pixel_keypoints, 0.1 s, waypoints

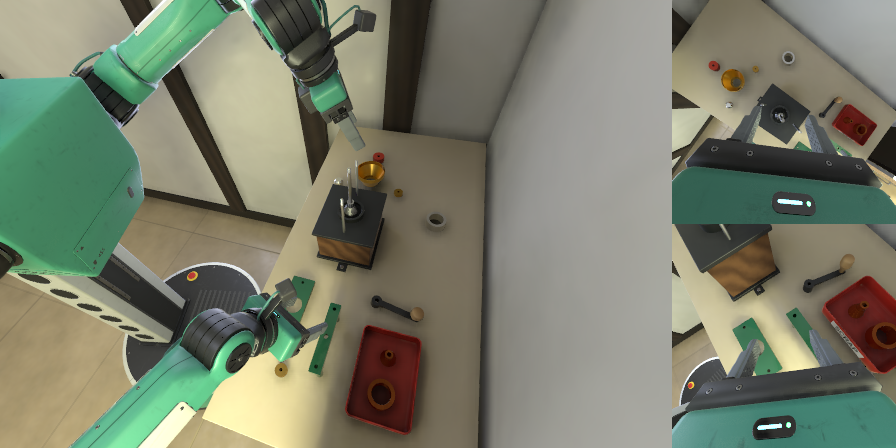R -59 176 591, 47 8 88, 74 50 -44, 74. L 31 -170 550, 46 49 74, 16 78 -61, 66. Base. Camera 1474, -6 -60 -80

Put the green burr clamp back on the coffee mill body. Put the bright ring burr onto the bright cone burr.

R412654513424611512466633543 L516287513543385549509358523 B501500500
